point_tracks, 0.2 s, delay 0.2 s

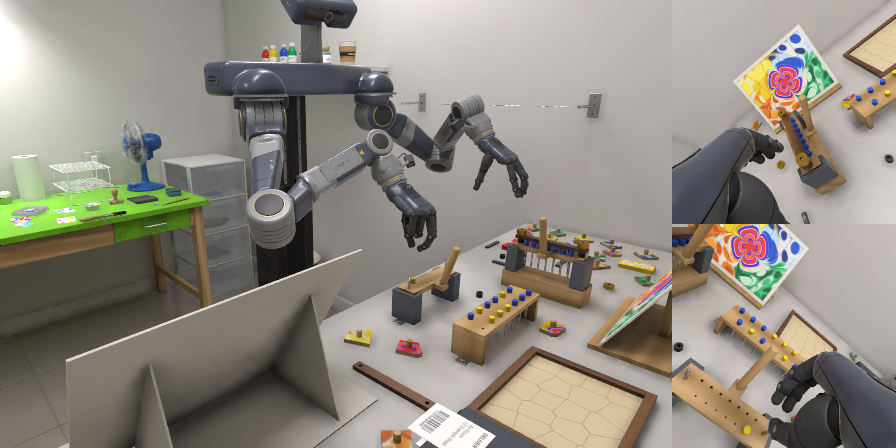R 184 44 989, 1 96 29, 73 19 -66, 12, tips 15 34 124, 24 61 125, 6 61 125, -10 42 60, -22 40 54. L 432 -92 1170, 1 96 29, -71 -20 67, 96, tips 15 12 123, 21 -106 124, 4 -106 125, -13 -107 122, -28 -104 102. Base. Camera 509, -1 -96 -29
0: (418.4, 190.6, 0.954)
1: (410.2, 240.8, 1.000)
2: (422.2, 244.0, 0.979)
3: (0.015, 0.034, 0.124)
4: (0.024, 0.061, 0.125)
5: (0.006, 0.061, 0.125)
6: (-0.010, 0.042, 0.060)
7: (-0.022, 0.040, 0.054)
10: (501.0, 143.3, 1.135)
11: (476.1, 185.4, 1.209)
12: (517.7, 191.8, 1.131)
13: (0.015, 0.012, 0.123)
14: (0.021, -0.106, 0.124)
15: (0.004, -0.106, 0.125)
16: (-0.013, -0.107, 0.122)
17: (-0.028, -0.104, 0.102)
base: (0.000, 0.000, 0.000)

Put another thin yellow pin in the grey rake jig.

0: (451.9, 187.5, 0.880)
1: (441.0, 241.8, 0.926)
2: (455.4, 245.4, 0.904)
3: (0.015, 0.033, 0.124)
4: (0.024, 0.062, 0.125)
6: (-0.010, 0.040, 0.065)
7: (-0.021, 0.038, 0.058)
10: (501.0, 143.4, 1.135)
11: (476.1, 185.5, 1.208)
12: (517.7, 191.9, 1.131)
